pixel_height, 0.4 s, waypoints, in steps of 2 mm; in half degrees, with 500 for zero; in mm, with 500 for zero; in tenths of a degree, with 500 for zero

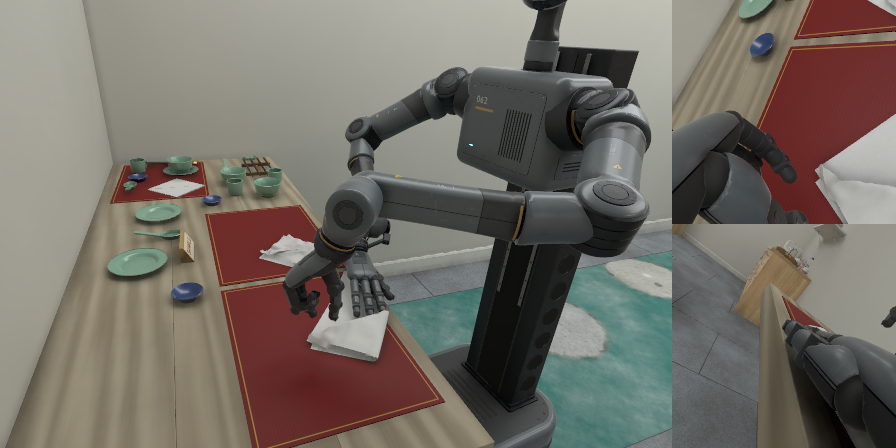R 97 581 786, 4 94 -35, 10 -35 -93, 28, tips 58 103 74, 33 143 96, 6 153 101, -22 144 97. L -7 442 584, 25 97 -8, 92 -26 -29, 14, tips 17 -25 124, 25 -67 125, 6 -44 75, -13 -40 67. Base. Camera 1319, 2 42 91, 100 -5 0

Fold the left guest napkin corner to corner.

R365310368501500500498t500500501i500500500m500496504r500501500 L338329449500500500501t500500500i500500500m500500499r500500500 B500500500
